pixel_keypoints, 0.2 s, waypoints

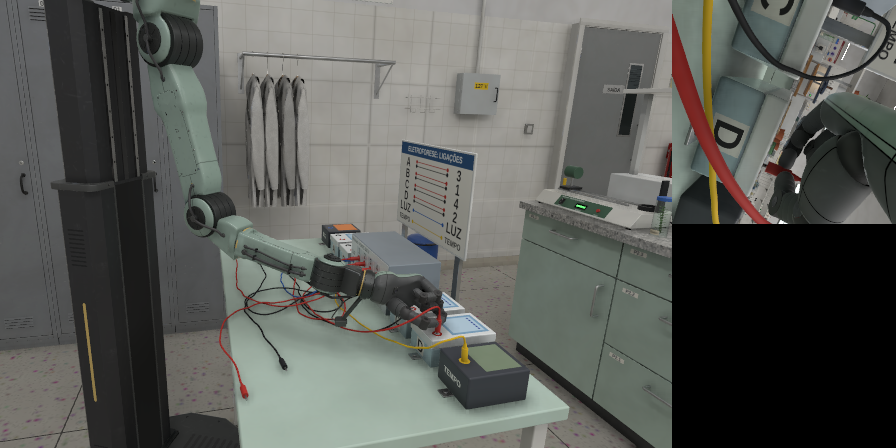R 222 209 952, 68 46 -56, 70 -19 69, 0, tips 21 44 129, 26 67 132, 8 54 75, -14 52 67. Base. Camera 528, 3 -97 -25

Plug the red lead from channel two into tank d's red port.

R560608502600658503605653503t503516491i502483489m500500500r500500500 B500500500
